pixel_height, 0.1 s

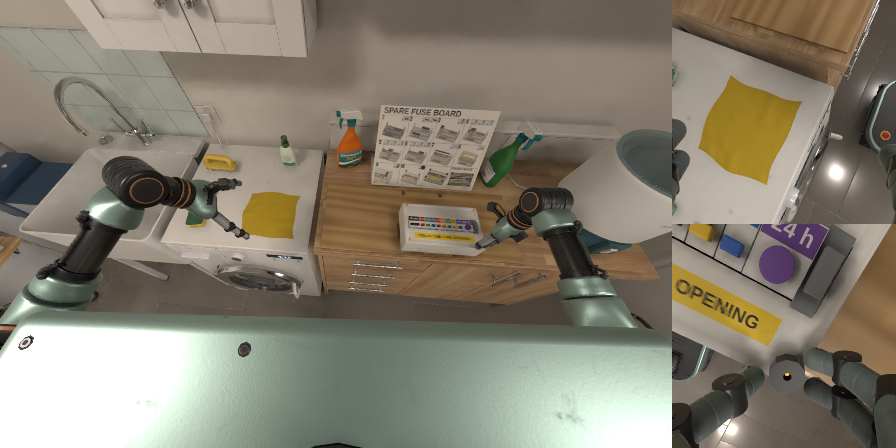R 481 662 298, -1 100 1, 90 0 44, 26, tips 0 -22 146, 12 21 147, -12 21 147. L -259 503 327, 33 88 34, 29 25 -92, 126, tips 0 75 145, 12 -74 147, -12 -74 147. Base. Camera 760, 0 87 49, 100 0 0

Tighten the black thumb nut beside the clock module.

R484242098500439500501t500500500i500500500m500500500 L238208257500500500500 B500500500
